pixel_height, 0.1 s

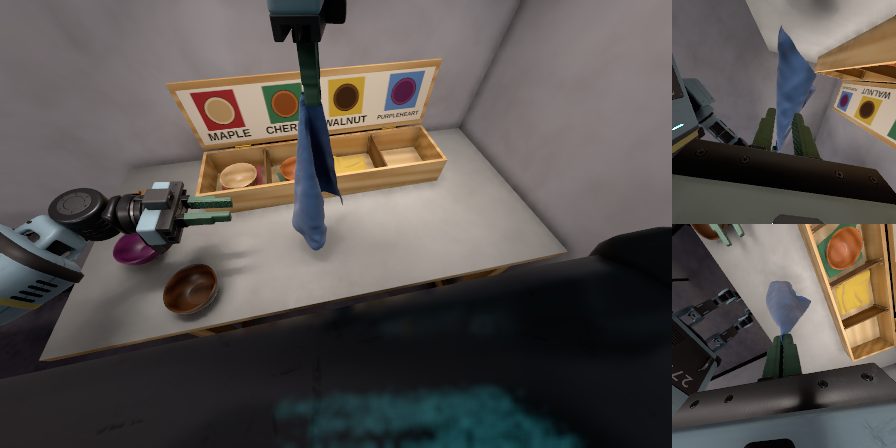R -32 153 324, 2 100 -1, 7 1 100, 2. L -213 337 266, 97 16 18, -19 1 98, 24. Base. Head -12 55. Camera 550, 0 82 57, 100 0 0

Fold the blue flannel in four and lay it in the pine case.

R317091397500516499498 L231209209500500499500 B500500500
